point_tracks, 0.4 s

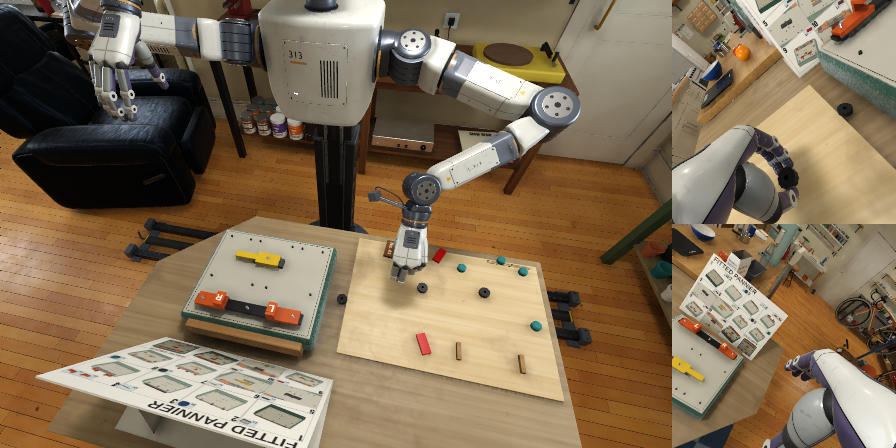R -368 -245 609, 1 62 78, -21 77 -61, 96, tips 15 -12 123, 21 106 124, 4 106 125, -13 107 122, -28 104 102. L 157 119 798, 1 63 78, 21 -76 61, 20, tips 15 -29 123, 23 -65 124, 7 -64 124, -9 -40 58, -21 -40 53. Base. Camera 772, -1 -62 -78
0: (110.8, 29.0, 0.515)
1: (162.0, 82.6, 0.644)
2: (127.5, 113.8, 0.574)
3: (0.015, -0.012, 0.123)
4: (0.021, 0.106, 0.124)
5: (0.004, 0.106, 0.125)
6: (-0.013, 0.107, 0.122)
7: (-0.028, 0.104, 0.102)
10: (404.4, 242.3, 0.705)
11: (397.4, 262.9, 0.810)
12: (396.0, 276.4, 0.786)
13: (0.015, -0.029, 0.123)
14: (0.023, -0.065, 0.124)
15: (0.007, -0.064, 0.124)
16: (-0.009, -0.040, 0.058)
17: (-0.021, -0.040, 0.053)
base: (0.000, 0.000, 0.000)

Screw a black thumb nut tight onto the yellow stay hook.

0: (111.0, 29.2, 0.515)
1: (162.2, 82.8, 0.644)
2: (127.7, 114.0, 0.574)
10: (402.4, 241.1, 0.701)
11: (395.3, 264.3, 0.802)
12: (394.4, 272.8, 0.787)
13: (0.016, -0.041, 0.121)
14: (0.023, -0.060, 0.123)
15: (0.006, -0.060, 0.123)
16: (-0.010, -0.042, 0.056)
17: (-0.021, -0.041, 0.052)
